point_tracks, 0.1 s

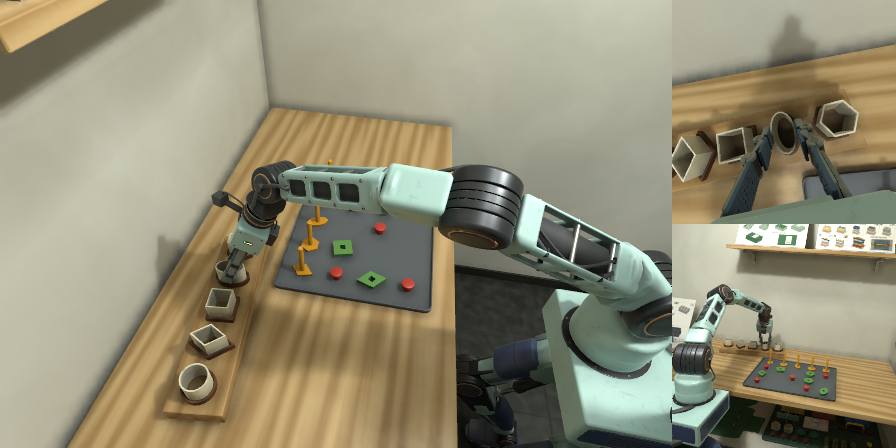R -232 94 892, -45 60 65, 7 -71 70, 37. Base. Camera 1606, 1 -70 -71
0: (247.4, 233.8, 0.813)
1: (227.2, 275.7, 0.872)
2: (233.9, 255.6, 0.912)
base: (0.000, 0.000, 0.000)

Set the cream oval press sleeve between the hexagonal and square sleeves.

0: (247.5, 234.7, 0.816)
1: (228.0, 274.6, 0.878)
2: (233.6, 257.7, 0.912)
